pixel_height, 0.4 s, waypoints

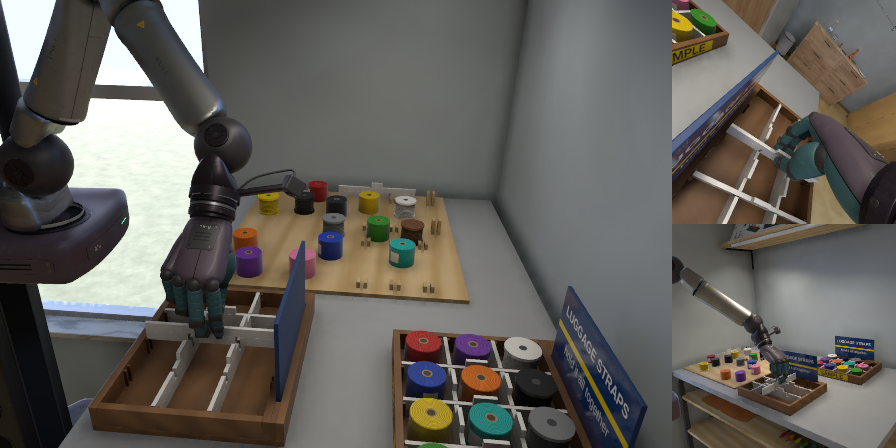R -150 396 554, -3 100 -2, -10 -2 -99, 2, tips 15 37 125, 24 54 125, 7 54 126, -10 41 61, -21 39 55. Base. Camera 455, 1 41 91, 100 -2 0

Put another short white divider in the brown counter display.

R213326056500501500498t500505499i499498499m500497499r500500500l500501500
